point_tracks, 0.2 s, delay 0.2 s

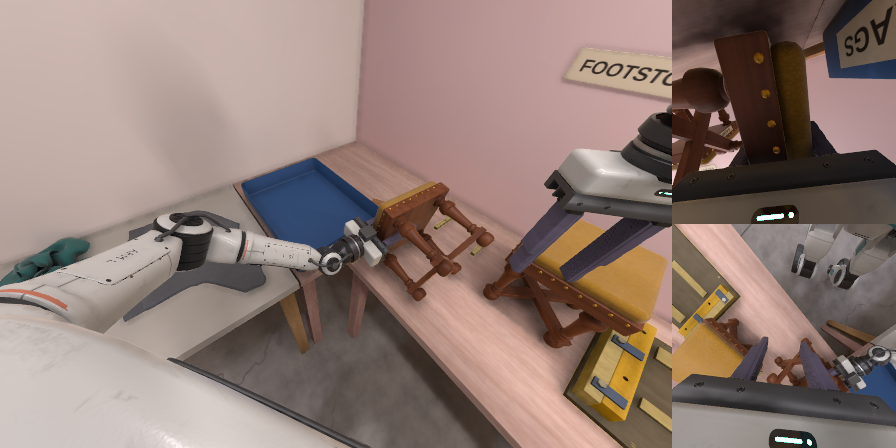R 305 61 327, 0 70 72, -97 -16 16, 58. L 195 -9 650, 84 -39 39, -54 -68 49, 58. Base. Camera 1315, 0 -70 -72
0: (619.0, 202.2, 0.241)
1: (574.7, 270.4, 0.320)
2: (514.6, 260.0, 0.333)
10: (369.9, 236.7, 0.604)
11: (393.1, 211.0, 0.669)
12: (411.5, 229.1, 0.631)
base: (0.000, 0.000, 0.000)

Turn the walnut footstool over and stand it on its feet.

0: (619.6, 202.5, 0.240)
1: (575.0, 270.8, 0.320)
2: (514.7, 260.4, 0.332)
10: (372.9, 227.5, 0.569)
11: (399.8, 200.1, 0.623)
12: (414.3, 220.0, 0.605)
